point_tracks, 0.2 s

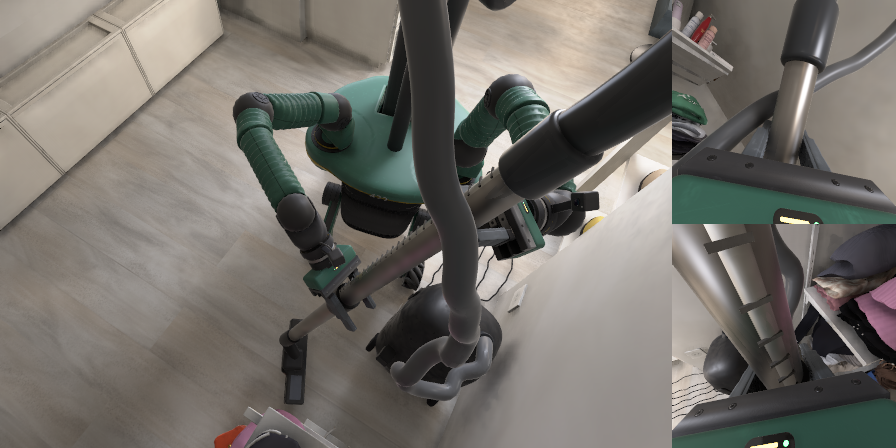R 50 189 843, 48 81 34, -65 59 -48, 56. L 130 -8 469, -82 3 -57, -26 -91 32, 42. Base. Camera 1514, 4 -46 -88
0: (331.1, 269.0, 0.802)
1: (369.5, 300.5, 0.861)
2: (347.2, 325.5, 0.825)
10: (504.7, 214.1, 0.538)
11: (436.6, 192.8, 0.479)
12: (455.1, 241.0, 0.459)
base: (0.000, 0.000, 0.000)

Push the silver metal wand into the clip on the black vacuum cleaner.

0: (335.9, 264.5, 0.805)
1: (369.7, 303.4, 0.856)
2: (344.2, 323.4, 0.822)
10: (501.6, 205.2, 0.535)
11: (437.4, 193.3, 0.469)
12: (456.6, 233.8, 0.454)
